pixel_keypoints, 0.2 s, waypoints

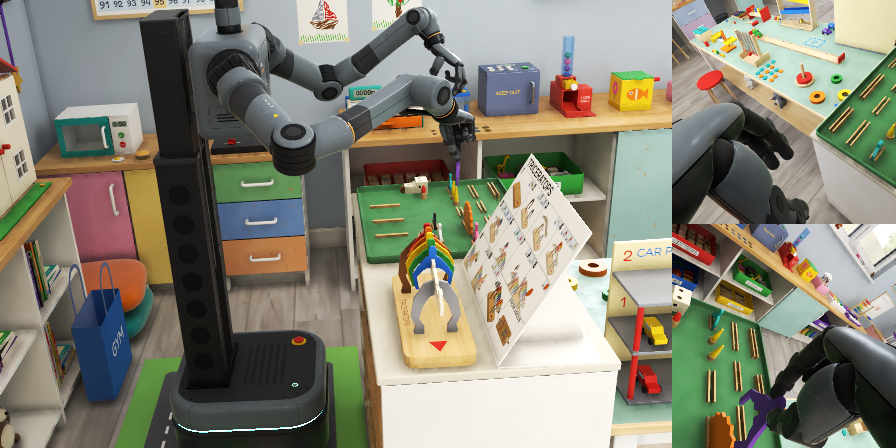R 302 -175 1858, 24 88 41, 53 -47 70, 2, tips 16 32 123, 24 56 125, 6 45 64, -13 42 57. L 325 -404 2264, -16 97 16, -93 -21 31, 42, tips 17 -17 124, 26 -76 125, 6 -76 124, -13 -40 66. Base. Camera 814, -6 -91 -40

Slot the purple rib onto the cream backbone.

R611326474617399475621396471t502510498i499491496m500500500r500500500 L614238500598296500616300501t500500500i501500500m500500500r500500500 B500500500
